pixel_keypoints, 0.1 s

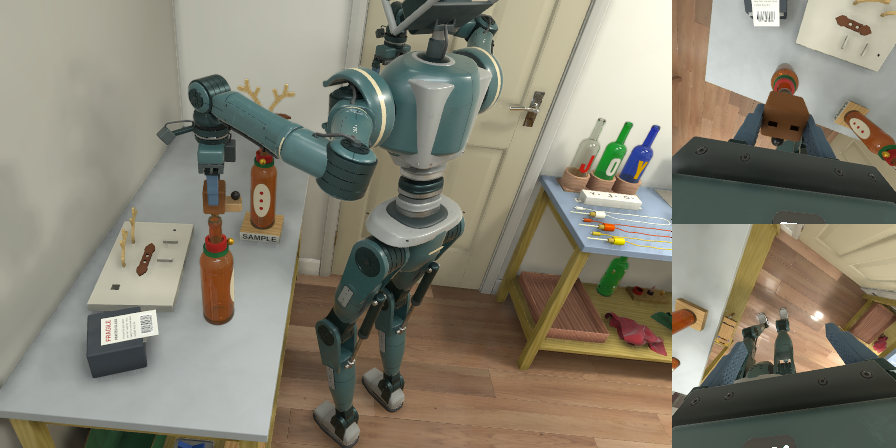R 161 -439 1527, -11 81 58, 75 -32 58, 110. L -252 -68 1003, -11 81 58, -14 -59 80, 52. Base. Camera 926, 11 -81 -58

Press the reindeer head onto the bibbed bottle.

R557233500 L376376505379443501377467509 B500500500
